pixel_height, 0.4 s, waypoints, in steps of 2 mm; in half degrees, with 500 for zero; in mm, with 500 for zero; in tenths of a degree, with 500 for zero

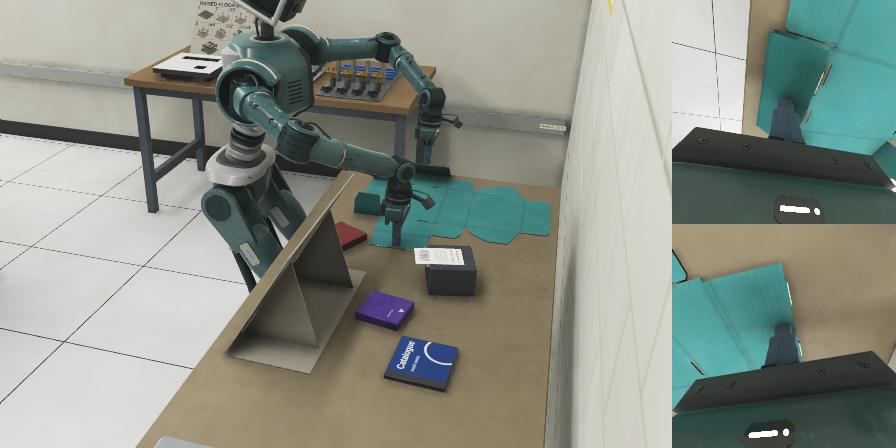R 172 942 1716, 0 100 0, -28 0 -96, 0. L 300 900 2163, -3 99 -10, -27 -11 -96, 0. Base. Camera 1757, 1 46 89, 100 -1 0

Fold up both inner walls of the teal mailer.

R394243411500499500501 L424177406489500503501 B500500500
